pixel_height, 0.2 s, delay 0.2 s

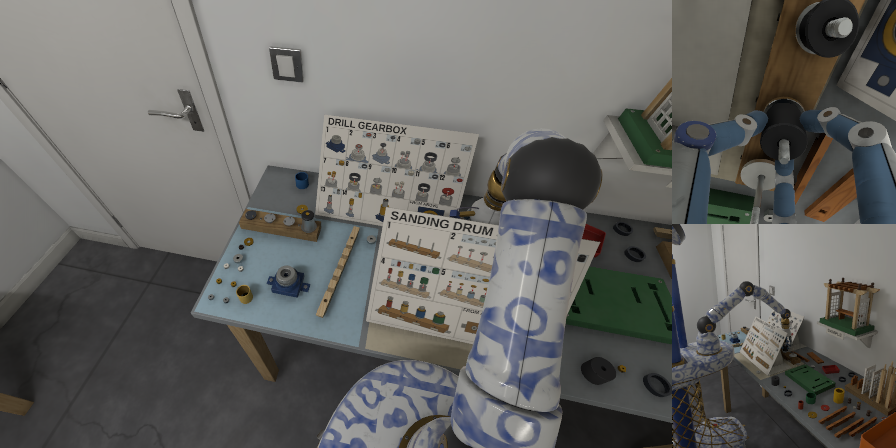R 373 701 510, 1 100 0, 40 -1 92, 33, tips 0 -24 146, 21 12 146, -21 13 146. Base. Camera 780, 0 78 63, 100 0 0

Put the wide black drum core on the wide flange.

R474239078500500500502t500498500i501500500m499501500
